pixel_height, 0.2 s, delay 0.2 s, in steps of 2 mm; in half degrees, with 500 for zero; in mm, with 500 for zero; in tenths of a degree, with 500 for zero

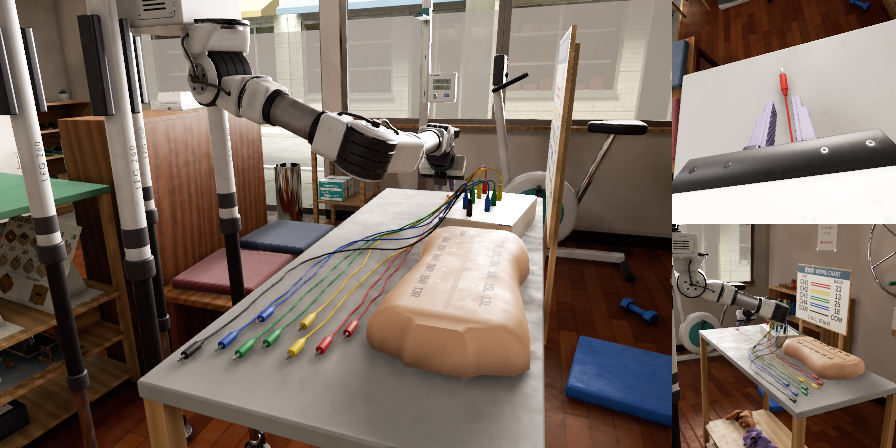R 295 301 1306, 27 67 69, 93 1 -37, 22. Base. Camera 1130, -1 30 96, 100 3 0

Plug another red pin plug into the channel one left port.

R446185412500501500497 B500500500
